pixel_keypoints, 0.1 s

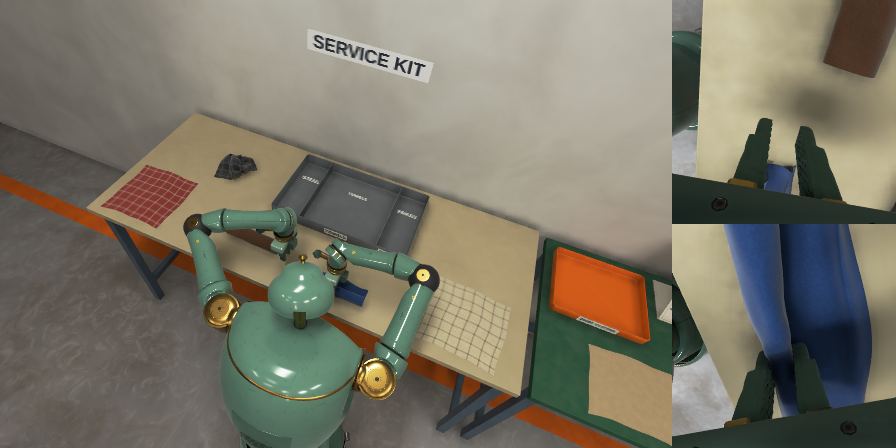R -12 237 1418, -10 70 71, 39 -63 67, 17. L -188 113 1426, -7 61 79, 41 -70 58, 22. Base. Camera 1287, 7 -62 -78

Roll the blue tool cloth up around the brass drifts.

R499564501494600498497593494 L447516500 B500500500
